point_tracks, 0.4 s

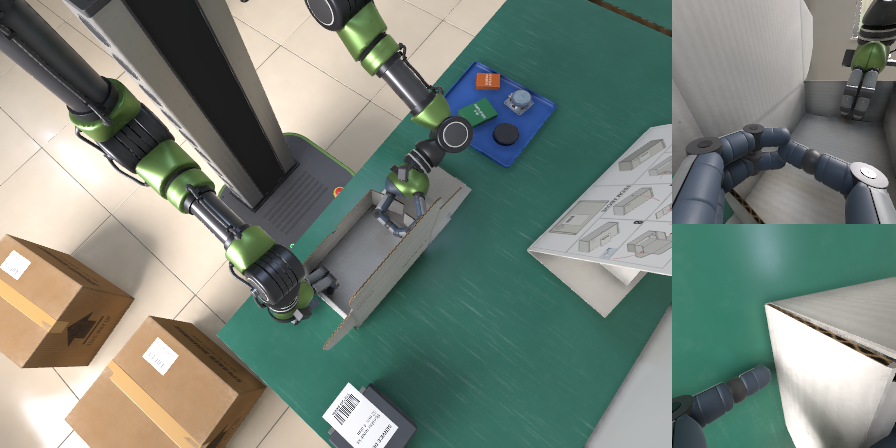R -28 155 840, 49 8 87, 57 -78 -25, 27, tips 0 -20 128, 12 26 130, -12 23 130. L 126 26 790, -19 97 -13, -91 -13 39, 0, tips 0 4 129, 12 -4 130, -12 -4 131. Base. Camera 846, -11 -32 -94
0: (288.9, 299.4, 0.736)
1: (315.8, 302.6, 0.846)
2: (328.1, 286.4, 0.834)
3: (0.000, -0.020, 0.128)
4: (0.012, 0.026, 0.130)
5: (-0.012, 0.023, 0.130)
10: (406.7, 179.4, 0.805)
11: (391.9, 235.1, 0.794)
12: (401.4, 236.5, 0.786)
13: (0.000, 0.004, 0.129)
14: (0.012, -0.004, 0.130)
15: (-0.012, -0.004, 0.131)
base: (0.000, 0.000, 0.000)

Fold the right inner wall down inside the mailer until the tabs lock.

0: (290.6, 299.4, 0.750)
1: (318.3, 300.7, 0.860)
2: (329.3, 285.7, 0.847)
3: (0.000, -0.019, 0.128)
4: (0.012, 0.022, 0.129)
5: (-0.012, 0.022, 0.129)
10: (405.7, 180.8, 0.812)
11: (390.6, 235.8, 0.799)
12: (400.2, 237.3, 0.792)
13: (0.000, 0.001, 0.127)
14: (0.012, -0.001, 0.129)
15: (-0.012, -0.002, 0.130)
